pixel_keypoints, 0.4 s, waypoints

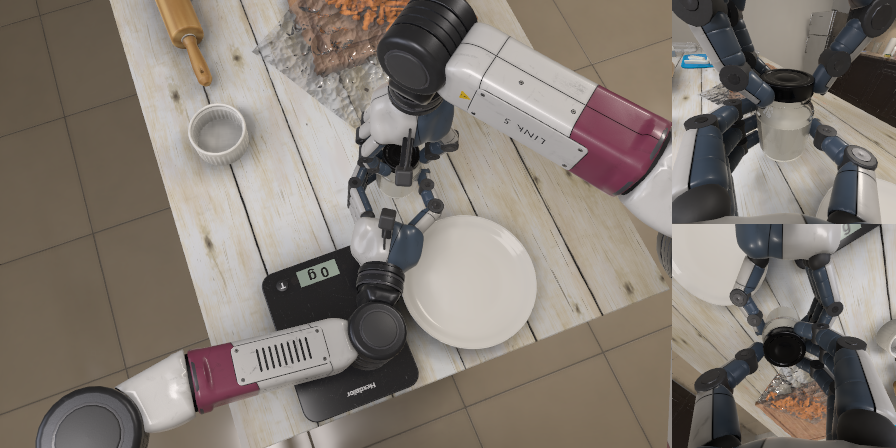R 86 -93 737, 1 32 95, -100 -6 3, 43, tips 0 -30 144, 23 20 146, 0 30 146, -23 19 146. L 86 -68 788, 18 -88 45, 98 17 -6, 52, tips 0 35 144, 23 -35 146, 0 -34 146, -23 -33 146. Camera 830, -1 -32 -95

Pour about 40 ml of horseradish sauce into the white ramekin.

R576321499583393499546390498t500531487i500483494m500480495r500483494 L549541498581431499541421498t500467489i500518497m500518496r500519496
